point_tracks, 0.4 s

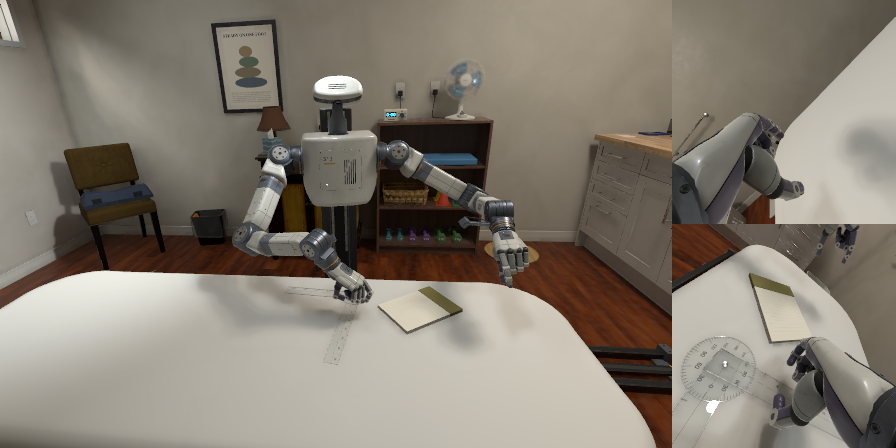R 51 241 1060, 4 93 36, 96 7 -28, 29, tips 16 16 107, 16 77 108, 6 43 75, -10 40 66, -21 39 59. L 456 152 926, 6 100 -8, 28 6 96, 51, tips 15 -2 124, 15 -92 125, 6 -43 74, -10 -41 66, -21 -39 59. Base. Camera 649, -4 -93 -37
0: (351.0, 267.0, 1.016)
1: (343.9, 300.6, 1.066)
2: (359.5, 302.8, 1.053)
3: (0.016, 0.016, 0.107)
4: (0.016, 0.077, 0.108)
5: (0.006, 0.043, 0.075)
6: (-0.010, 0.040, 0.066)
7: (-0.021, 0.039, 0.059)
10: (500.9, 235.0, 0.935)
11: (502.8, 278.5, 0.959)
12: (507.9, 281.1, 0.892)
13: (0.015, -0.002, 0.124)
14: (0.015, -0.092, 0.125)
15: (0.006, -0.043, 0.074)
16: (-0.010, -0.041, 0.066)
17: (-0.021, -0.039, 0.059)
base: (0.000, 0.000, 0.000)

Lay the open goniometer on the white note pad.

0: (346.8, 268.1, 1.023)
1: (339.8, 301.4, 1.073)
2: (355.6, 303.2, 1.061)
3: (0.015, 0.016, 0.107)
6: (-0.010, 0.041, 0.066)
10: (500.9, 235.0, 0.935)
11: (502.9, 278.5, 0.960)
12: (508.0, 281.1, 0.892)
